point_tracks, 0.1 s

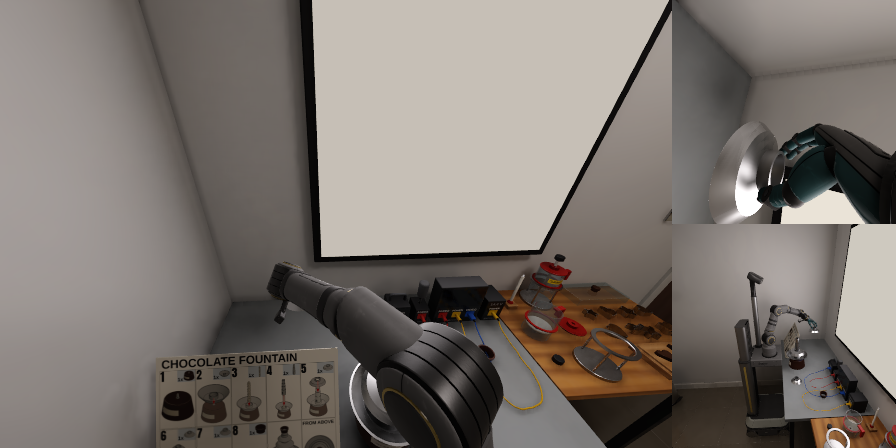R -105 182 658, 42 49 76, -72 -33 61, 47, tips 14 11 105, 18 67 107, 4 76 105. Base. Camera 783, 0 -88 -47
0: (273.5, 271.8, 0.567)
1: (306.5, 291.0, 0.638)
2: (292.2, 279.5, 0.679)
3: (0.014, 0.011, 0.105)
4: (0.018, 0.067, 0.107)
5: (0.004, 0.076, 0.105)
base: (0.000, 0.000, 0.000)

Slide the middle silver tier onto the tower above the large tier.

0: (285.7, 260.0, 0.525)
1: (320.1, 287.5, 0.578)
2: (312.9, 274.9, 0.619)
3: (0.015, 0.021, 0.105)
4: (0.018, 0.057, 0.106)
